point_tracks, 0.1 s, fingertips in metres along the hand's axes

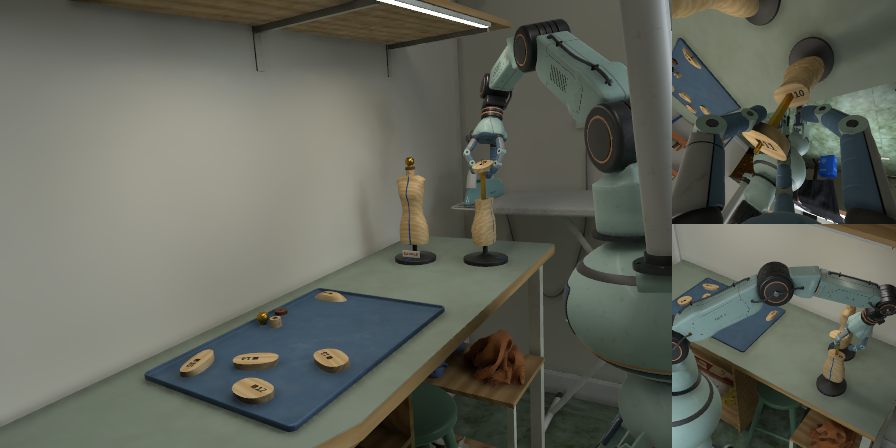R 421 -150 1458, -16 97 -17, 98 14 -10, 45, tips 0 -31 147, 26 15 146, -26 15 147. Base. Camera 419, -9 -98 -19
0: (489.4, 129.3, 1.478)
1: (473.0, 168.0, 1.462)
2: (496.5, 171.0, 1.455)
3 thumb: (0.000, -0.031, 0.147)
4 index: (0.026, 0.015, 0.146)
5 middle: (-0.026, 0.015, 0.147)
base: (0.000, 0.000, 0.000)

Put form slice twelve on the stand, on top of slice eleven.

0: (491.1, 132.3, 1.477)
1: (473.7, 171.0, 1.464)
2: (497.2, 174.2, 1.453)
3 thumb: (0.000, -0.031, 0.146)
5 middle: (-0.027, 0.015, 0.147)
